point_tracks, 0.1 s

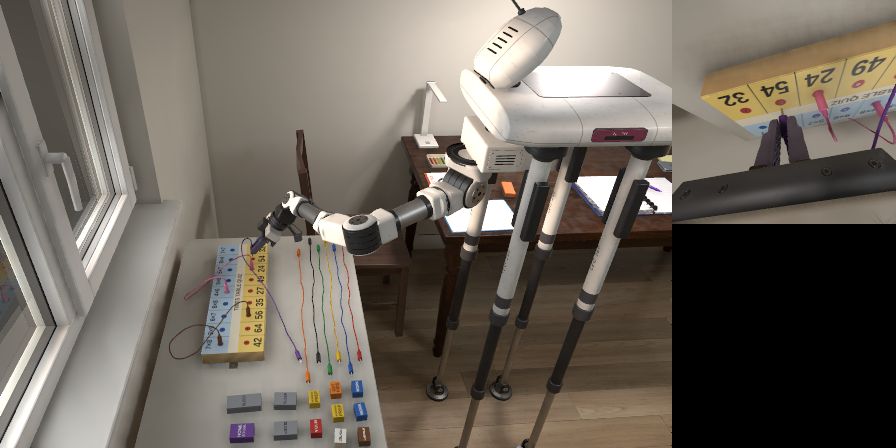R -270 81 1752, -63 66 41, 6 56 -82, 10. Base. Camera 1907, 2 -83 -56
0: (275.0, 223.5, 1.703)
1: (254.3, 244.5, 1.765)
2: (253.7, 250.0, 1.740)
base: (0.000, 0.000, 0.000)

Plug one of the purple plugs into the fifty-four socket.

0: (275.1, 224.5, 1.706)
1: (254.3, 246.4, 1.763)
2: (253.9, 250.0, 1.746)
